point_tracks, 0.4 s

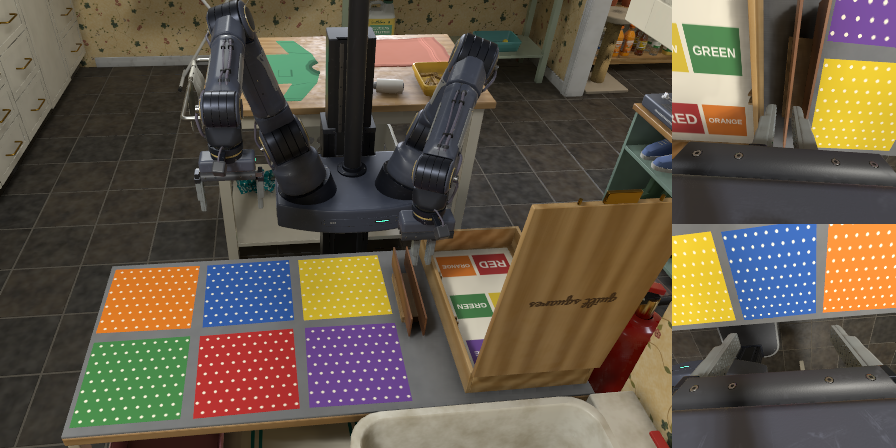R -224 -45 1218, -2 78 62, -99 5 -9, 110. L 189 76 1248, -1 78 62, -100 4 -7, 18. Base. Camera 946, 2 -78 -62
0: (225.8, 154.4, 1.143)
1: (261.7, 200.6, 1.224)
2: (200.9, 203.5, 1.212)
10: (426.5, 214.6, 1.173)
11: (411.7, 257.8, 1.246)
12: (428.8, 257.0, 1.249)
base: (0.000, 0.000, 0.000)

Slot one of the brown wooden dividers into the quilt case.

0: (225.9, 154.2, 1.143)
1: (261.8, 200.5, 1.224)
2: (201.0, 203.3, 1.212)
10: (421.4, 235.2, 1.190)
11: (407.0, 276.8, 1.263)
12: (423.9, 276.0, 1.266)
